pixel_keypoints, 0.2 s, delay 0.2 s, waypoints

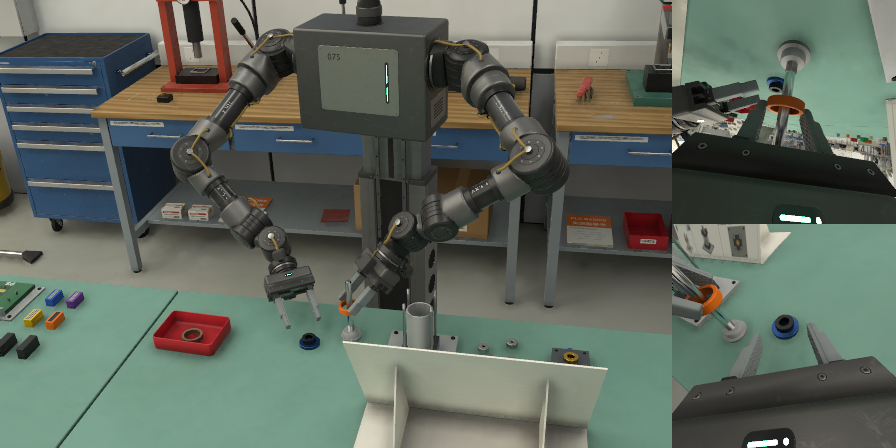R -78 217 1693, 34 80 -49, -93 22 -29, 62. L 29 176 1646, -64 76 10, 37 42 -83, 47. Camera 1018, -6 -88 -47

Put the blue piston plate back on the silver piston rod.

R449574500 L548585516519654518508635513
